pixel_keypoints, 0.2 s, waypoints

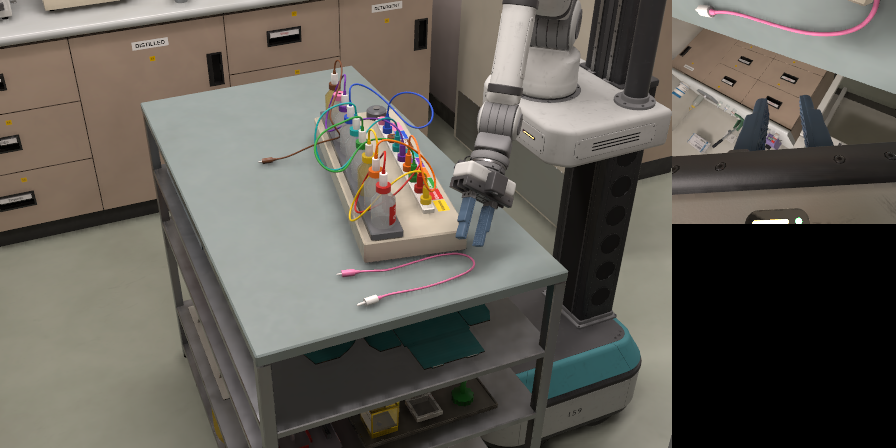R 237 21 1468, -27 93 -23, 81 35 46, 30. Base. Camera 924, -3 -83 -55

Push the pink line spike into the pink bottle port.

R625444465604541473614547487 B500500500
